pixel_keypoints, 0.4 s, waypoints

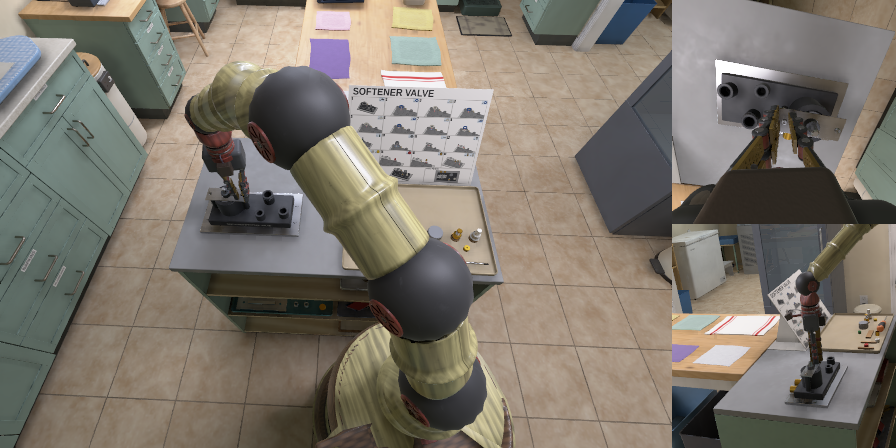R -272 -89 914, 0 52 86, -99 15 -9, 14. Camera 861, 0 -52 -86

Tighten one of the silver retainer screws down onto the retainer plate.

R392410501408452500401453502
